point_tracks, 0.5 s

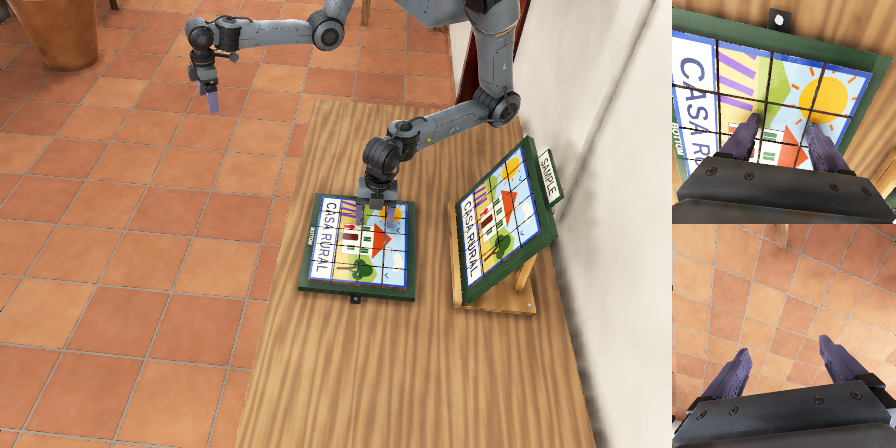R -379 -371 1676, -3 71 71, 41 65 -64, 94. L 97 -10 1428, -3 71 71, 99 9 -4, 67. Base. Camera 1873, 3 -71 -71
0: (202.8, 62.2, 1.592)
1: (203.2, 89.2, 1.712)
2: (213.4, 108.7, 1.640)
10: (377.1, 183.5, 1.344)
11: (390.1, 220.7, 1.427)
12: (356.0, 217.6, 1.430)
base: (0.000, 0.000, 0.000)

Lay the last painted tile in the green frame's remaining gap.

10: (373.5, 172.2, 1.338)
11: (391.9, 212.2, 1.416)
12: (347.5, 205.2, 1.429)
